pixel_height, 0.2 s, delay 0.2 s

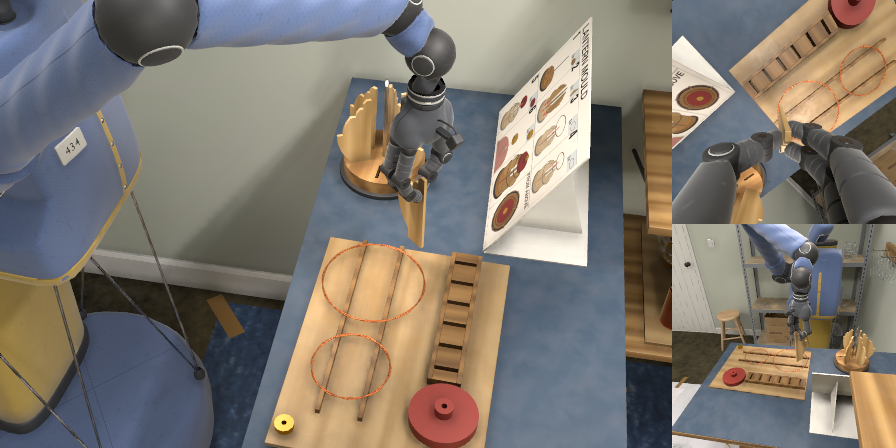R 125 1134 1205, -3 100 -3, -82 -4 -58, 0, tips 0 -12 176, 15 10 178, -15 10 178. Base. Camera 1353, -1 71 70, 100 1 0

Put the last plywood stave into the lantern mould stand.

R405160222500426500500t500525487i500481491m500481491 B500500500
